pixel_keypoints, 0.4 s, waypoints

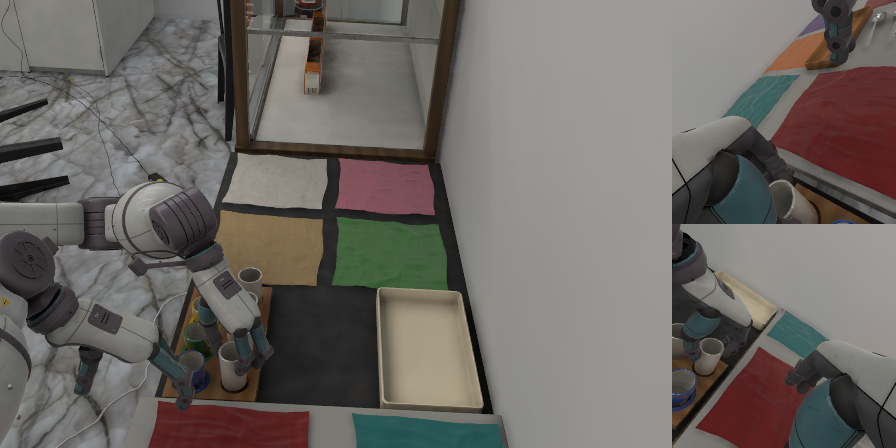R -287 232 920, -5 81 58, 100 6 1, 119, tips 21 -14 152, 30 130 154, 6 130 155. L -177 224 1107, -5 81 58, -81 -38 46, 38, tips 23 -26 153, 30 -84 155, 5 -85 154. Base. Camera 927, 5 -81 -58

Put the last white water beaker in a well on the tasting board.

L393625507388693504406711510t502490499i500508498m500502499
